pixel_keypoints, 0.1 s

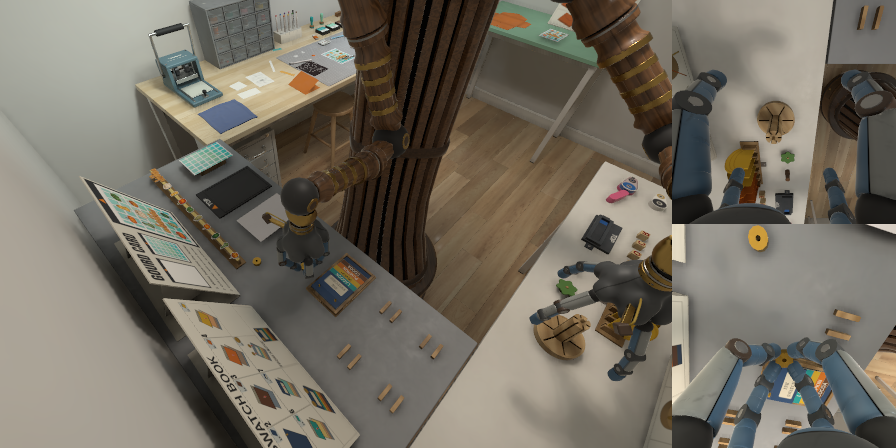R -88 116 915, -4 62 78, 96 -20 20, 19, tips 0 -19 179, 20 0 179, 0 20 179, -19 0 179. L 536 201 687, -3 62 78, -100 -1 -3, 195, tips 0 110 179, 110 0 179, 0 -110 179, -110 0 179. Base. Camera 859, 3 -62 -78

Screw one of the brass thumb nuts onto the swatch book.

R477538480474576483483571482t500507496i488500493m500489494r512500494 L791601500700639500798639500
